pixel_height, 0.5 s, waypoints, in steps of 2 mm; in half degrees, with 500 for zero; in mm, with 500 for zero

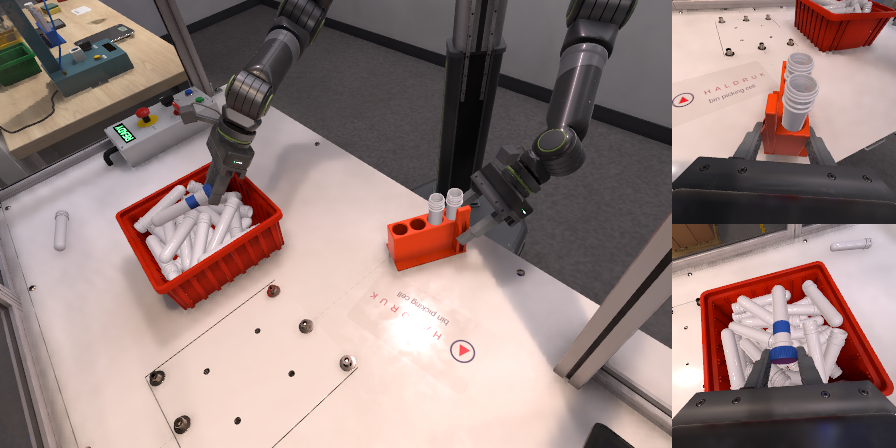R -315 494 556, -57 78 -27, -44 0 90, 34. L 151 573 482, -79 58 -20, -24 0 97, 54. Camera 1477, -10 74 66, 99 14 0

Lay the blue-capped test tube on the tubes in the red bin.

R213195486500500500497 L456224452500500501490
